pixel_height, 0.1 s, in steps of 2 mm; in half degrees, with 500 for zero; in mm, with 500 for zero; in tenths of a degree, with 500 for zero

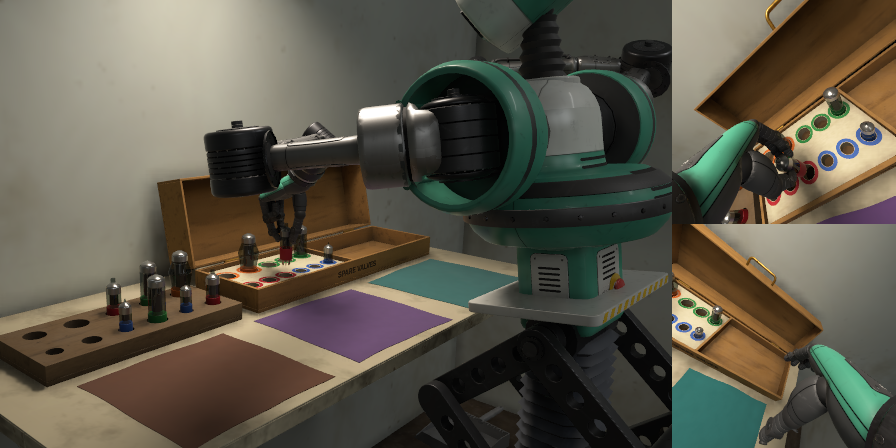R 214 170 1490, 0 100 0, -73 0 68, 96, tips 15 -12 123, 21 106 124, 4 106 125, -13 107 122, -28 104 102. L -94 306 1293, -1 100 0, 77 0 -64, 17, tips 15 -29 124, 24 -61 125, 6 -61 125, -10 -42 56, -22 -42 51. Base. Camera 1209, 0 21 98, 100 -2 0

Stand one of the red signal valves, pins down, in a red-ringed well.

R428159520 L285241444500500500485t501487497i499507498m499506497r500500500l501501501 B500500500
